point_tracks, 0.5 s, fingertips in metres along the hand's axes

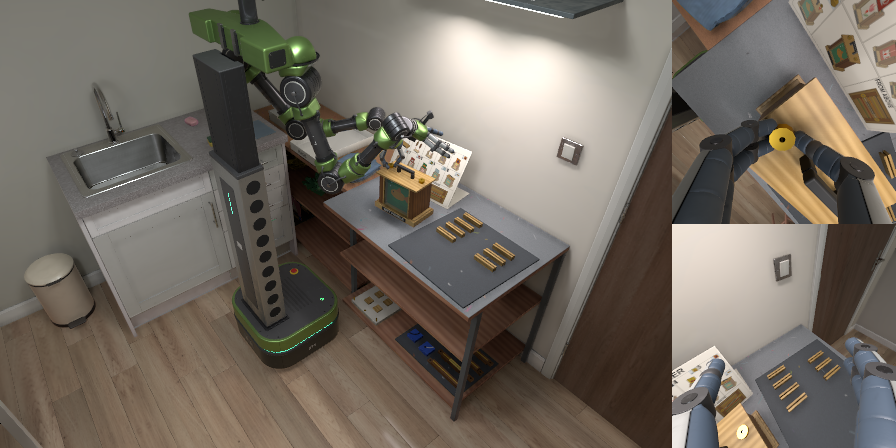R 400 -301 1754, 88 34 32, 4 63 -78, 126, tips 0 -75 146, 12 74 147, -12 74 147. L 246 -264 2103, 4 78 63, 100 -2 -3, 16, tips 0 17 144, 12 -16 147, -12 -16 146. Base. Camera 1331, -4 -78 -63
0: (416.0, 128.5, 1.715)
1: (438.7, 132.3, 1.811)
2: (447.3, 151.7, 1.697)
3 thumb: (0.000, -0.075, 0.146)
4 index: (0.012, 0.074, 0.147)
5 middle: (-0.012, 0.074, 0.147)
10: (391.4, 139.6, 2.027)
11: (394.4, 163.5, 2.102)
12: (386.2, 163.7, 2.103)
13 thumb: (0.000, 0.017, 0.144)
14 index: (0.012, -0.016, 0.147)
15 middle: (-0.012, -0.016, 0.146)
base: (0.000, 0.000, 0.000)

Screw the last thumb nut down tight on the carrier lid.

0: (416.0, 128.5, 1.716)
1: (438.6, 132.2, 1.811)
2: (447.2, 151.6, 1.697)
10: (391.3, 139.3, 2.028)
11: (393.7, 161.3, 2.115)
12: (386.6, 165.2, 2.092)
13 thumb: (0.000, 0.023, 0.145)
14 index: (0.012, -0.021, 0.147)
15 middle: (-0.012, -0.021, 0.147)
